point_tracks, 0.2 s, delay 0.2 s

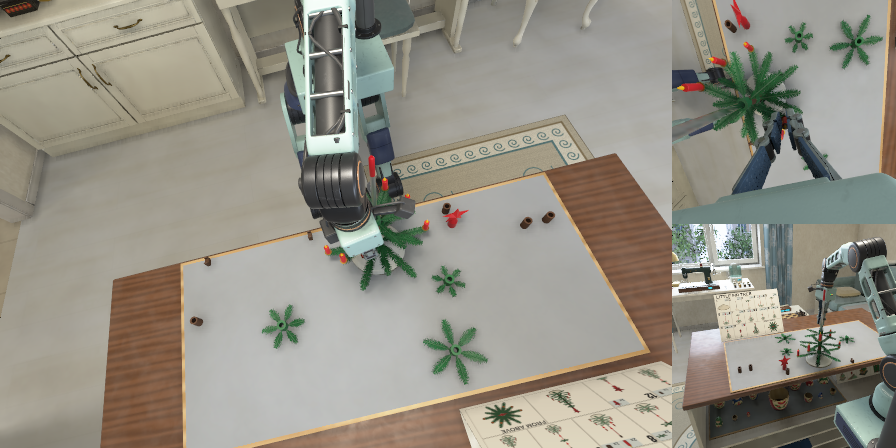R 62 46 685, 23 35 91, 32 85 -41, 11. Camera 849, -13 -43 -90
0: (356.1, 225.4, 0.576)
1: (364.2, 239.9, 0.691)
2: (369.8, 253.7, 0.679)

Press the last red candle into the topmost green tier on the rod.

0: (355.9, 222.0, 0.572)
1: (364.6, 240.9, 0.684)
2: (368.2, 249.9, 0.676)
